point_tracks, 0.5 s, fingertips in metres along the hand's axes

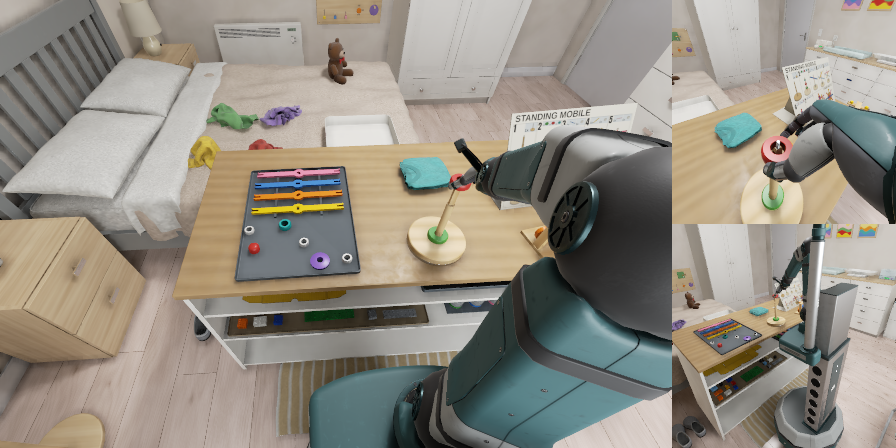R 304 -104 720, -30 15 94, 84 -42 34, 29, tips 15 16 124, 15 75 126, 6 45 63. Base. Head -5 50. Camera 1520, 0 -64 -77
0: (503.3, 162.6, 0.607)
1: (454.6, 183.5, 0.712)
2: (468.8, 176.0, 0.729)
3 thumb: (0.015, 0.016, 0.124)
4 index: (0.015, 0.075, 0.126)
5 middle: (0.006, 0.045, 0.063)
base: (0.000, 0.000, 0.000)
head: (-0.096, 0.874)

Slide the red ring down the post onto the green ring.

0: (490.7, 185.2, 0.655)
1: (449.0, 200.5, 0.763)
2: (458.3, 195.4, 0.774)
3 thumb: (0.015, 0.025, 0.123)
4 index: (0.016, 0.067, 0.125)
base: (0.000, 0.000, -0.001)
